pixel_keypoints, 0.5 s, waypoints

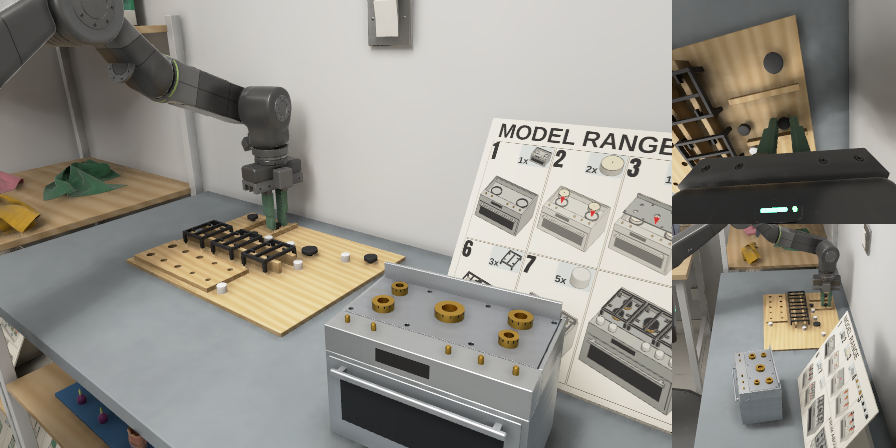R -118 -6 1047, 4 93 36, 75 -27 61, 17. Base. Camera 393, -4 -93 -36

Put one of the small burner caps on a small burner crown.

R433353460433449465445444459 B500500500
